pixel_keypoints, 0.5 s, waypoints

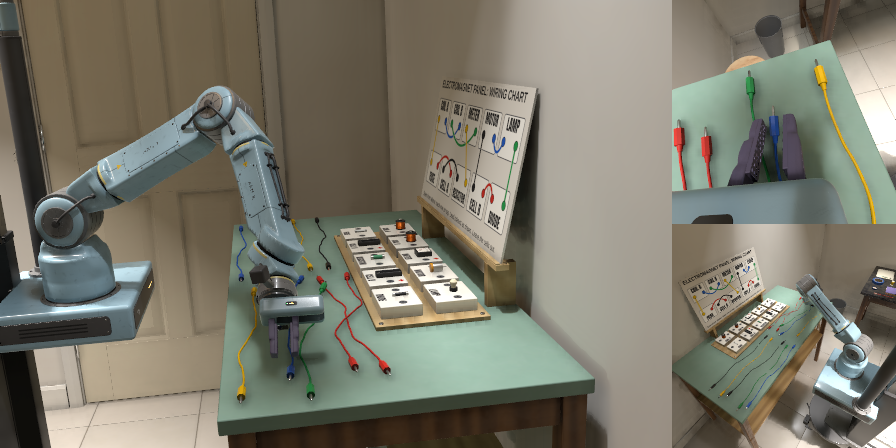R -93 199 1091, 7 77 -63, -100 7 -3, 21. Base. Camera 1304, -6 -97 -25

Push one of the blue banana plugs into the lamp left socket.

R439599501454691501429694500
